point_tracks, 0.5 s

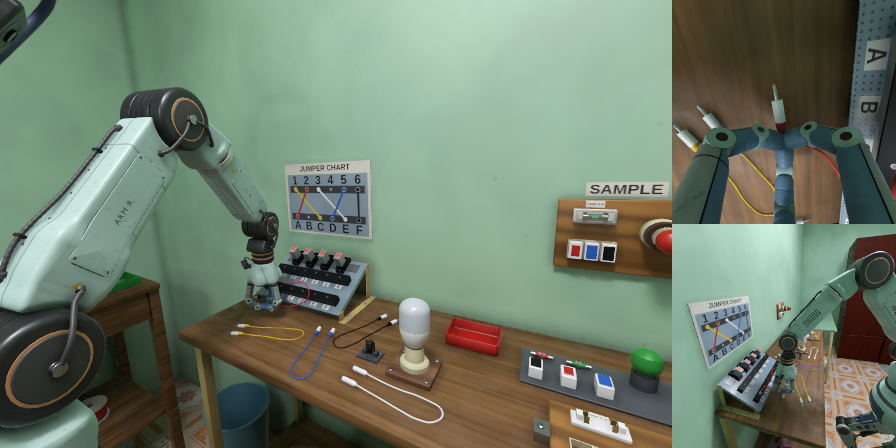R -198 243 872, 1 96 27, 93 -11 34, 0, tips 0 -6 133, 7 3 133, -5 3 133. Base. Camera 418, -5 -98 -19
0: (263.1, 269.3, 0.840)
1: (262.7, 308.5, 0.869)
2: (269.7, 307.1, 0.875)
3: (0.000, -0.006, 0.133)
4: (0.007, 0.003, 0.133)
5: (-0.005, 0.003, 0.133)
base: (0.000, 0.000, 0.000)

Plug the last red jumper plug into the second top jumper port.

0: (267.3, 257.2, 0.836)
1: (262.5, 290.9, 0.890)
2: (272.4, 293.4, 0.884)
3: (0.000, 0.010, 0.120)
4: (-0.015, -0.009, 0.112)
5: (0.015, -0.009, 0.113)
